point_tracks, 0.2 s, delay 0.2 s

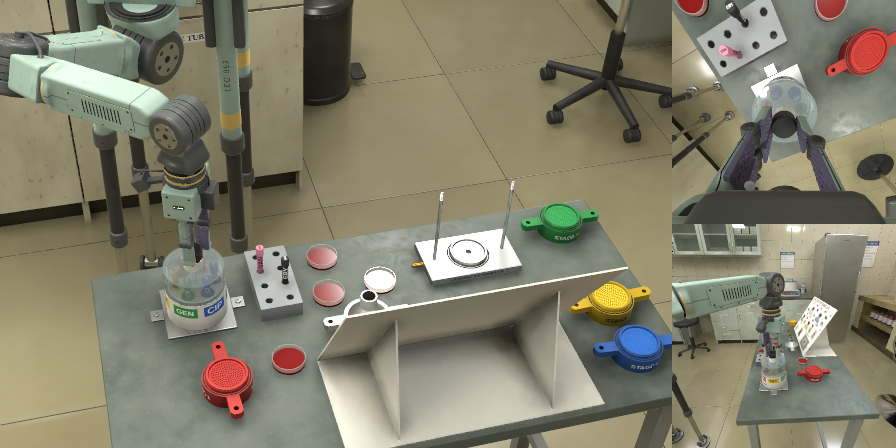R -231 37 1693, -2 74 67, -18 66 -73, 30. Camera 1317, 2 -74 -67
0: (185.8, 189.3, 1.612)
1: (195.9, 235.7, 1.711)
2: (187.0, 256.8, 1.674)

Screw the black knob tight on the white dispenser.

0: (185.8, 189.5, 1.612)
1: (188.1, 233.6, 1.714)
2: (195.0, 259.1, 1.671)
